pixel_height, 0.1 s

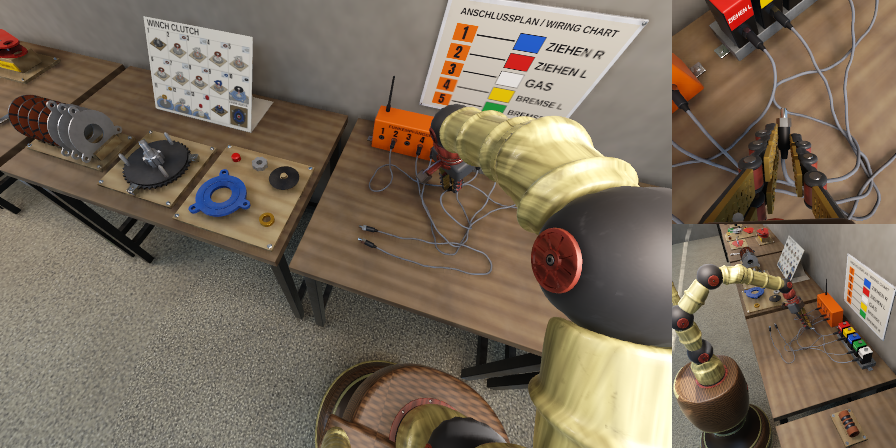R 327 628 513, 36 91 22, 51 0 -86, 13. Base. Camera 735, 0 85 52, 100 0 0

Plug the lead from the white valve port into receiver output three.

R440175107499482502487 B500500500
